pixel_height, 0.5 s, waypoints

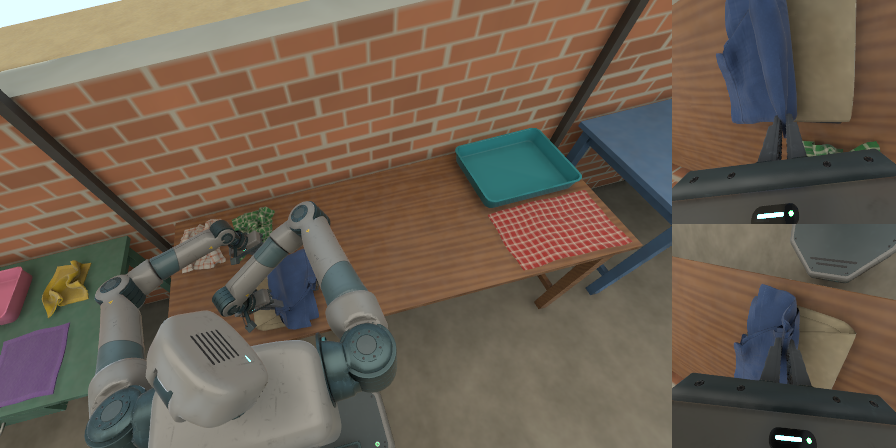R -340 1101 398, 32 91 26, -90 38 -23, 10. L -393 1101 597, 36 93 9, -90 37 -23, 8. Base. Camera 1198, -9 83 56, 99 11 0

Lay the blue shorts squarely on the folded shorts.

R271310062502499494496 L263263063502500493497 B500500500
